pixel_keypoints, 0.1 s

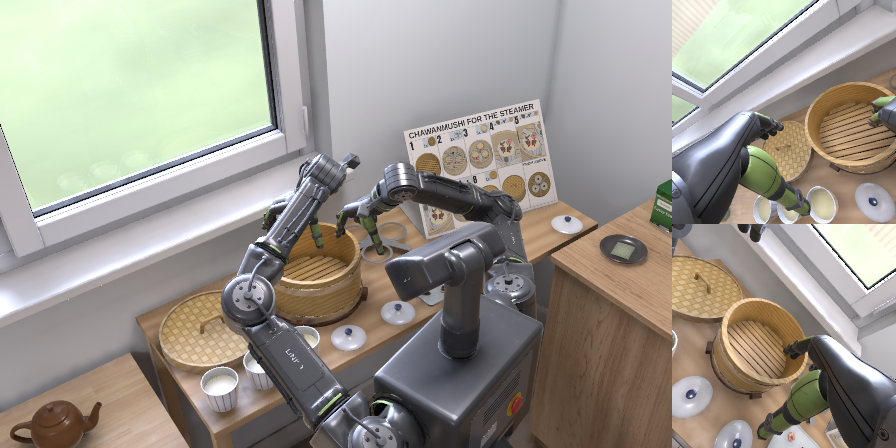R 55 39 1699, 5 81 59, -76 -36 55, 96, tips 15 -12 123, 23 106 124, 6 106 125, -10 40 74, -22 38 77. L -79 19 1577, 5 80 60, 76 36 -54, 96, tips 15 12 123, 21 -106 124, 4 -106 125, -13 -107 122, -28 -104 102. Base. Camera 1263, -5 -80 -60

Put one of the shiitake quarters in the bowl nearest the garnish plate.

Rt500500500i500500500r500500495l501500484 L457442500482527500443498500
